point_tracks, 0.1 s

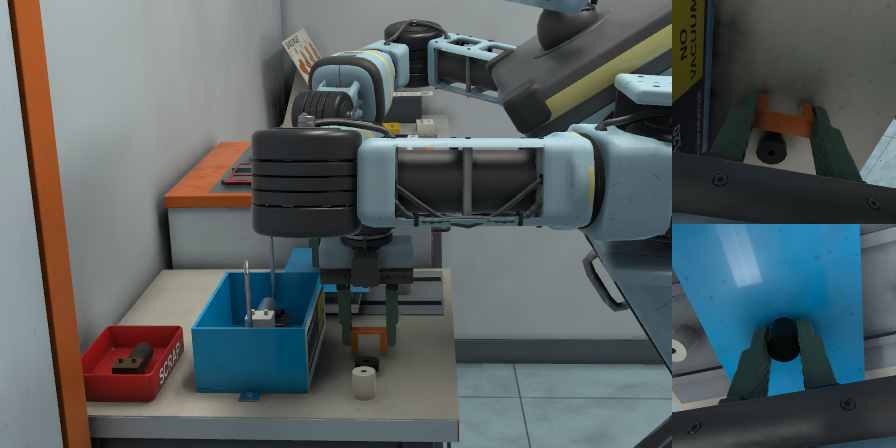R -11 49 1416, 3 96 27, -99 1 10, 23. L 41 136 1201, 4 96 27, 100 -1 -9, 43. Base. Camera 1290, -4 -96 -27
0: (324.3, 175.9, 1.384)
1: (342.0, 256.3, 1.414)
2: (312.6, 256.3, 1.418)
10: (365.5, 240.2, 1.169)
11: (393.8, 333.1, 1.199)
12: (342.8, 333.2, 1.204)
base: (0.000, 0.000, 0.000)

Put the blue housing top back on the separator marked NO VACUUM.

0: (324.4, 175.9, 1.384)
1: (334.2, 256.3, 1.415)
2: (320.5, 256.3, 1.417)
10: (365.3, 214.7, 1.160)
11: (389.9, 308.9, 1.190)
12: (346.4, 309.1, 1.195)
